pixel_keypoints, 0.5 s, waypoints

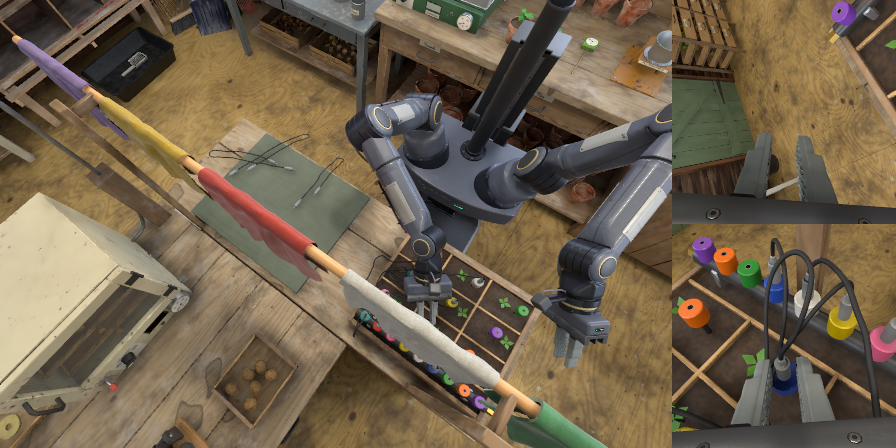R 241 253 835, 8 94 33, -100 8 3, 20. L 486 282 667, 3 96 29, -10 -29 95, 20. Base. Camera 1018, -5 -38 -92

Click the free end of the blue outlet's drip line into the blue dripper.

R591564483596625482582627480 L737622500 B500500500
